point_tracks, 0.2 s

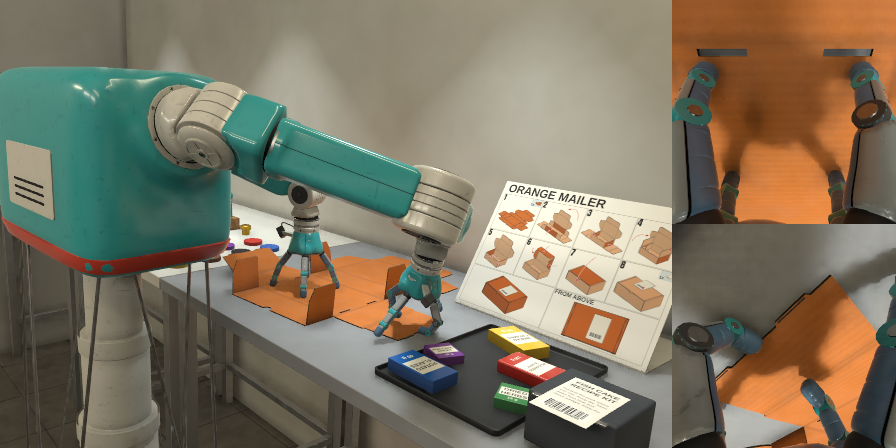R 143 198 1183, -20 90 38, -68 -41 61, 48, tips 0 -31 111, 96 0 108, 0 30 111, -96 0 109. L -72 138 1396, -4 97 22, -1 -22 98, 126, tips 0 73 124, 73 0 123, 0 -73 122, -73 0 123. Base. Camera 448, 4 -98 -21
0: (423.5, 270.4, 1.137)
1: (421.1, 332.6, 1.162)
2: (395.1, 315.2, 1.203)
3: (0.000, -0.031, 0.111)
4: (0.096, 0.000, 0.108)
5: (0.000, 0.030, 0.111)
6: (-0.096, 0.000, 0.109)
10: (305.2, 232.1, 1.369)
11: (305.1, 272.8, 1.467)
12: (302.3, 292.8, 1.325)
13: (0.000, 0.073, 0.124)
14: (0.073, 0.000, 0.123)
15: (0.000, -0.073, 0.122)
16: (-0.073, 0.000, 0.123)
base: (0.000, 0.000, 0.000)

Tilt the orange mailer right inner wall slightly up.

0: (429.8, 272.6, 1.130)
1: (419.6, 332.1, 1.166)
2: (395.3, 311.1, 1.203)
3: (0.000, -0.031, 0.112)
6: (-0.096, 0.000, 0.110)
10: (304.8, 236.9, 1.372)
11: (304.4, 277.7, 1.466)
12: (301.9, 297.0, 1.332)
13: (0.000, 0.070, 0.124)
14: (0.066, 0.000, 0.125)
15: (0.000, -0.064, 0.125)
16: (-0.071, 0.000, 0.124)
